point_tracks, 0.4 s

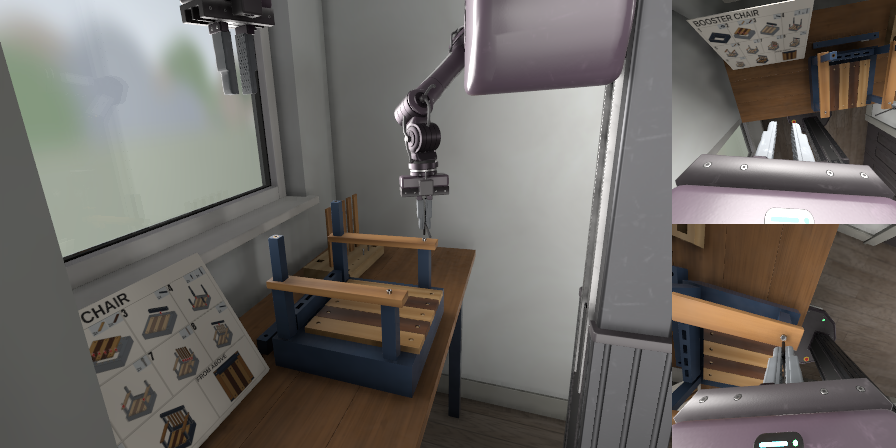R 219 0 975, 7 97 22, 100 -6 -7, 4. L -128 -185 526, 8 95 29, 61 -28 74, 20. Base. Camera 546, -7 -96 -29
0: (422.6, 174.2, 0.948)
1: (418.6, 223.1, 0.976)
2: (428.6, 222.5, 0.974)
10: (224.4, -17.9, 0.491)
11: (250.6, 83.8, 0.541)
12: (226.4, 84.3, 0.511)
base: (0.000, 0.000, 0.000)

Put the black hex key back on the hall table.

0: (412.9, 163.7, 0.916)
1: (403.0, 214.3, 0.938)
2: (411.5, 214.9, 0.939)
10: (236.4, 28.0, 0.531)
11: (274.0, 113.2, 0.590)
12: (252.5, 120.8, 0.565)
